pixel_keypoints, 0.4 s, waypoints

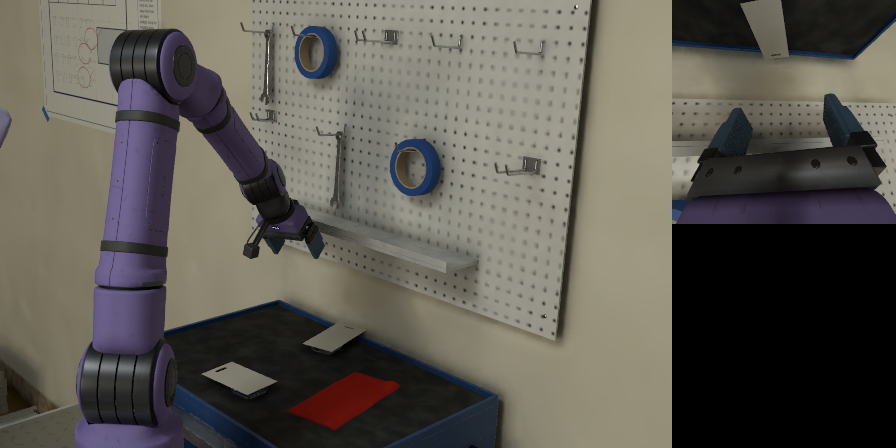R -80 46 1745, 33 68 66, -86 -8 51, 89. Camera 741, 3 -97 -26

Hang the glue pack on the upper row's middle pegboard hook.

R467574537502642532459627530
